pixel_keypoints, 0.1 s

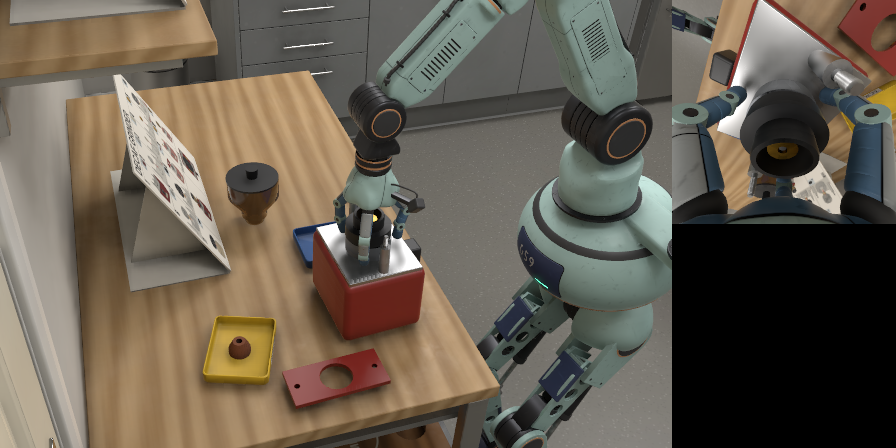R 56 25 1345, -3 79 62, -93 20 -30, 90, tips 0 -55 147, 45 27 147, -46 26 147. Base. Camera 1002, 2 -79 -61

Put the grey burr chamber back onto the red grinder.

R535436500561510501501530500t500498500i503501500m498502500 B500500500
